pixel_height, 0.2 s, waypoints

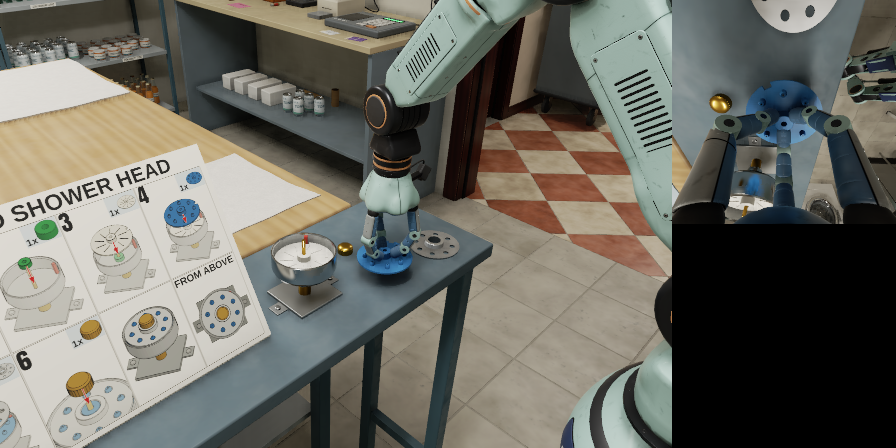R 90 536 786, 0 100 0, 28 0 -96, 15, tips 0 -15 146, 14 7 146, -14 8 146. Base. Camera 590, 1 53 85, 100 -1 0

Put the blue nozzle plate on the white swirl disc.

R373225105500490500485t500512495i485492492m516491491 B500500500
